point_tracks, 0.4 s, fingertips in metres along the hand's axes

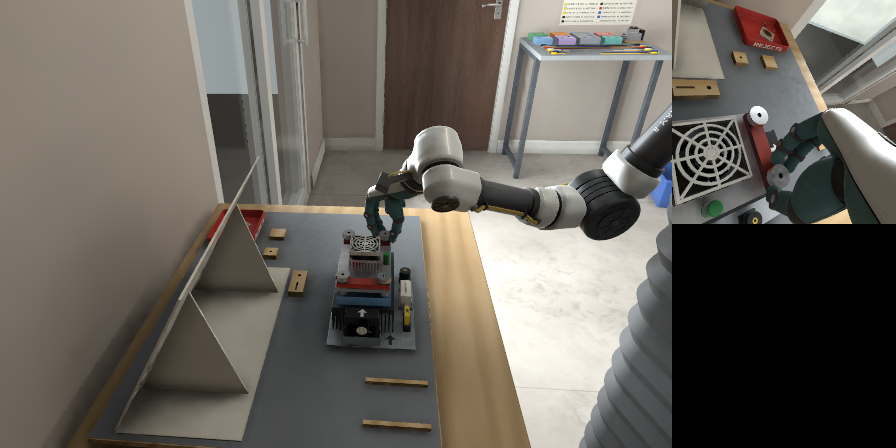R 96 16 956, 4 85 52, -62 -39 68, 20, tips 14 28 124, 24 64 125, 6 63 125, -10 43 56, -22 42 51. Base. Camera 1466, -2 -85 -52
0: (385.0, 176.0, 0.894)
1: (391.1, 235.6, 0.943)
2: (376.9, 227.3, 0.970)
3 thumb: (0.014, 0.028, 0.124)
4 index: (0.024, 0.064, 0.125)
5 middle: (0.006, 0.063, 0.125)
6 ring: (-0.010, 0.043, 0.056)
7 little: (-0.022, 0.042, 0.051)
base: (0.000, 0.000, 0.000)

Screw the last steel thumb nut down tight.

0: (386.1, 175.5, 0.895)
1: (395.0, 231.0, 0.956)
2: (374.2, 230.8, 0.959)
3 thumb: (0.014, 0.029, 0.124)
4 index: (0.024, 0.063, 0.125)
5 middle: (0.006, 0.065, 0.125)
6 ring: (-0.010, 0.043, 0.057)
7 little: (-0.022, 0.042, 0.052)
